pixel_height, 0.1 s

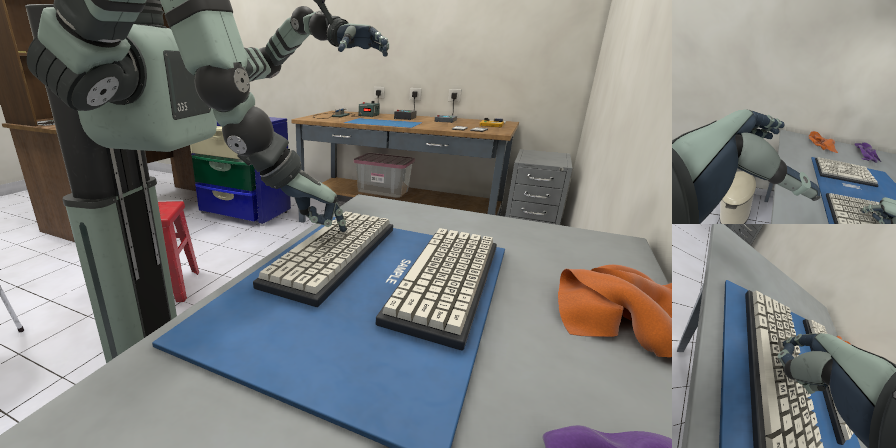R -34 267 619, 1 100 -1, 95 -1 31, 0, tips 27 66 79, 24 93 102, 5 34 54, -8 32 49. L 62 -32 1012, 1 42 -91, -99 10 3, 81, tips 13 10 103, 18 -89 104, 3 -89 105, -11 -90 102. Base. Camera 311, 0 37 93, 100 0 0

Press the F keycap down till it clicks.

R313239033500500500501t500500500i500501499m500500500r500500500 L362045343500500500500 B500500500
